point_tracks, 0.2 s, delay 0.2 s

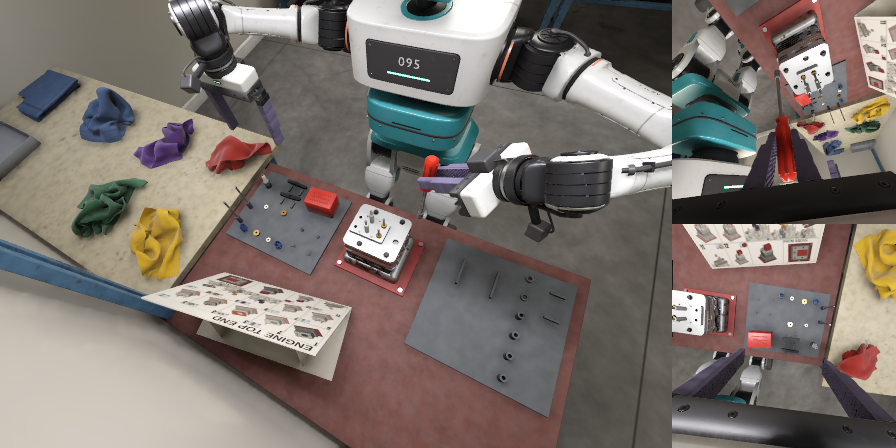R -193 -222 729, 15 46 87, -87 -36 34, 128. L 185 -90 600, -39 -15 91, -74 64 -21, 23. Base. Camera 866, -15 -46 -88
0: (231.2, 86.8, 0.624)
1: (278.9, 137.9, 0.704)
2: (230.3, 121.9, 0.755)
10: (480.4, 178.4, 0.491)
11: (422.4, 183.8, 0.596)
12: (437.2, 170.5, 0.605)
base: (0.000, 0.000, 0.000)

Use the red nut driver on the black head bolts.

0: (231.1, 86.7, 0.624)
1: (278.8, 137.9, 0.704)
2: (230.2, 121.8, 0.754)
10: (525.5, 210.5, 0.500)
11: (478.1, 214.5, 0.620)
12: (493.8, 207.5, 0.621)
